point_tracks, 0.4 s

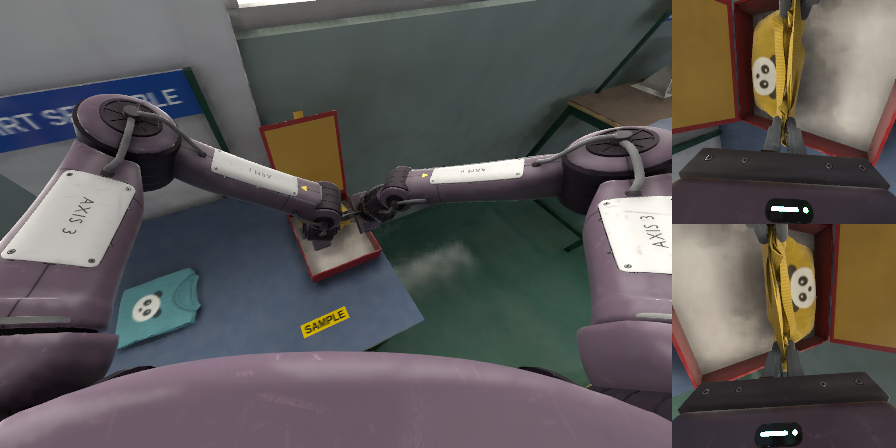R 56 -21 737, -24 11 96, -33 -94 3, 7. L -68 21 707, -15 8 98, 33 94 -3, 8. Base. Head 0 54. Camera 695, 0 -58 -82
0: (365.6, 210.4, 0.622)
1: (353.3, 220.4, 0.737)
2: (350.5, 212.7, 0.738)
10: (316.1, 227.4, 0.589)
11: (314.8, 234.0, 0.707)
12: (311.9, 225.7, 0.707)
base: (0.000, 0.000, 0.000)
head: (0.002, 0.949)

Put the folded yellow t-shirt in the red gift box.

0: (368.7, 221.2, 0.631)
1: (355.7, 229.3, 0.746)
2: (353.0, 221.7, 0.747)
10: (319.4, 238.8, 0.599)
11: (317.4, 242.7, 0.717)
12: (314.9, 235.4, 0.717)
